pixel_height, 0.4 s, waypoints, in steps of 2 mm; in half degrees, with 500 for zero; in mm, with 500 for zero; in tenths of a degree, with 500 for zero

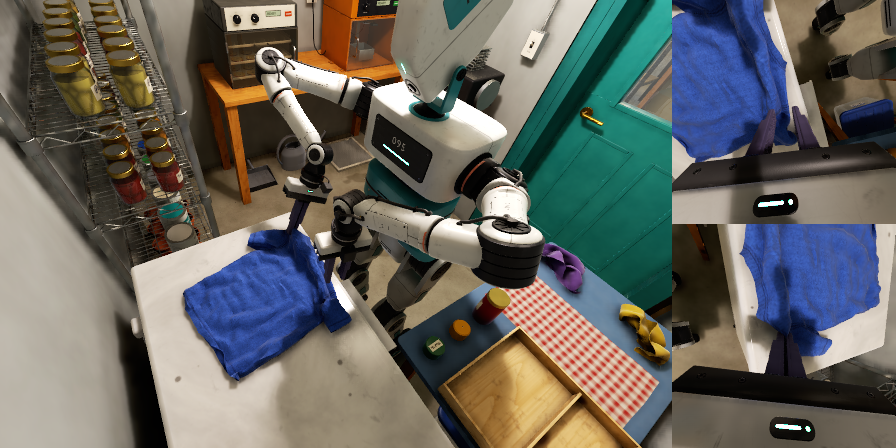R -76 748 655, -29 89 -35, -88 -40 -27, 3. L 58 706 464, -5 100 -1, 93 5 35, 31. Base. Camera 1646, 6 73 68, 100 -9 0

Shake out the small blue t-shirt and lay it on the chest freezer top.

R291229449500500500501 L334277449496505501500 B500500500
